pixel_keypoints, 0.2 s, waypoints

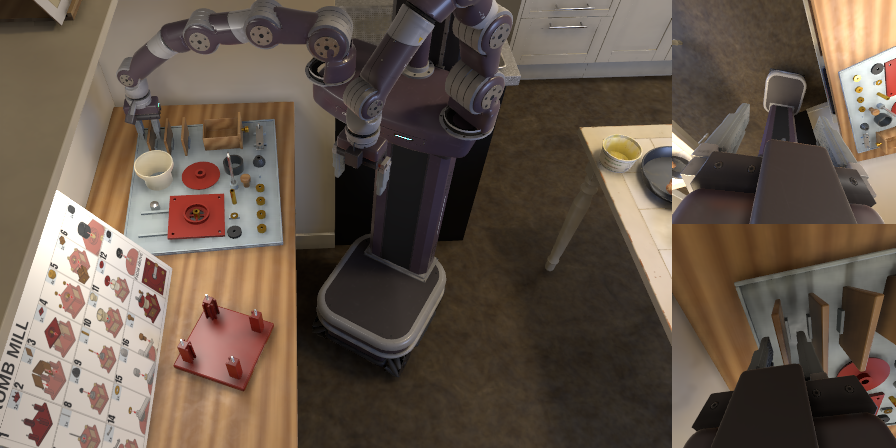R -560 -273 1786, -1 63 78, 99 -8 8, 36. L 53 -100 1301, 0 62 78, -86 -40 31, 94. Base. Camera 1292, 0 -62 -78

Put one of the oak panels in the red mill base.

R305317500311365501319364499 L525371500501416500546445500 B500500500
